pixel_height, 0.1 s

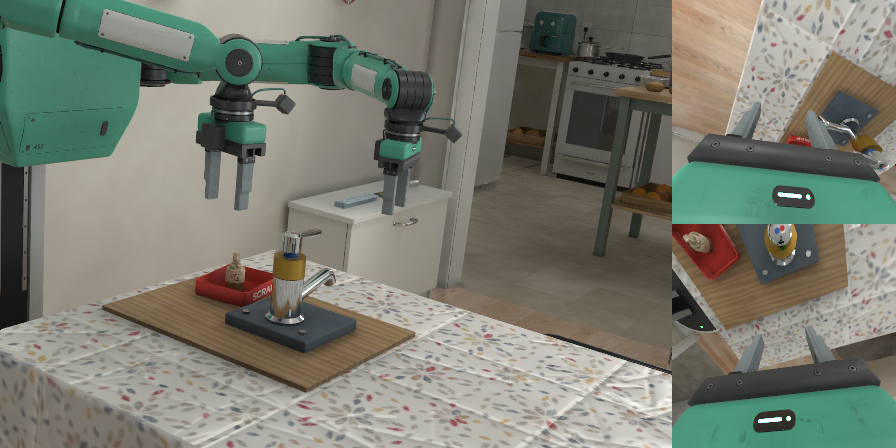R -135 344 1374, 0 100 0, 71 1 -71, 62. L 146 394 1638, 0 100 0, -35 0 -94, 66. Base. Camera 595, 3 26 97, 100 -10 0

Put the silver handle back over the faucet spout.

done
